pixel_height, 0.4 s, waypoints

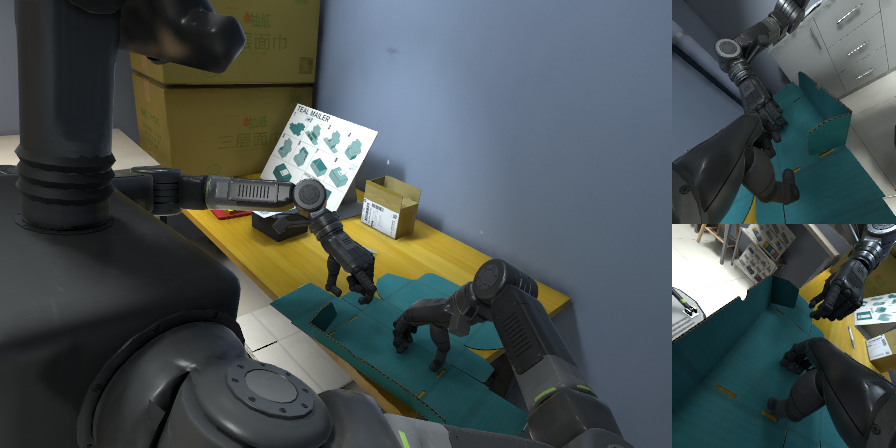R 201 531 587, 1 100 0, -76 1 65, 52, tips 15 13 124, 21 80 126, 4 80 125, -12 81 122, -28 83 109. L 77 496 684, 16 97 -16, -74 22 64, 28, tips 16 -17 106, 16 -77 108, 6 -43 74, -10 -40 66, -21 -39 60. Base. Camera 549, 4 43 90, 100 -10 0

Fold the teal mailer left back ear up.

R415360006497500498504t500500500i501510500m501499500r500500500l500501500 L355289029509501508499t500500499i500500500m500500500r500499500l501501500 B500500500
